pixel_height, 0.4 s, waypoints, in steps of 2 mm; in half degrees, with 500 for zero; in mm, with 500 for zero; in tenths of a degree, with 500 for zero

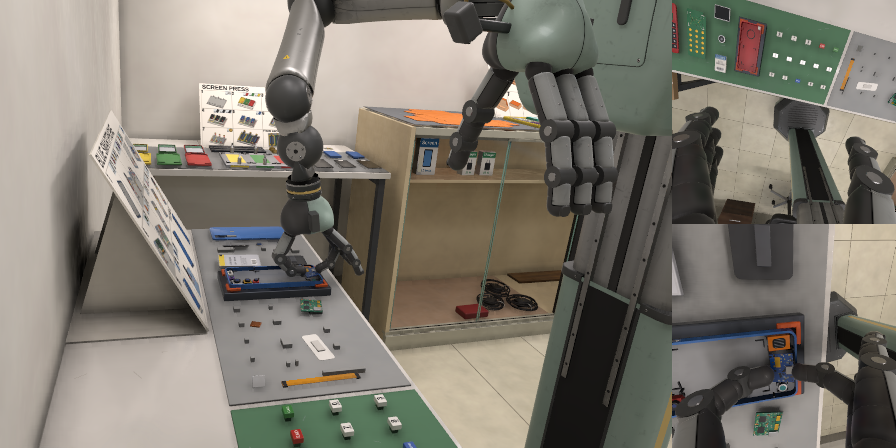R -9 395 940, 15 99 5, 93 -16 32, 16, tips 0 -19 129, 23 86 142, 0 15 131, -23 83 142. L 163 92 482, 0 100 0, -45 0 90, 126, tips 0 76 145, 23 -74 147, 0 -74 147, -23 -74 147. Base. Camera 1282, 3 30 95, 100 -9 0

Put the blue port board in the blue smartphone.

R310272444500500500504t500498500i500501500m500502500r500501500 L512171595500500500500 B500500500
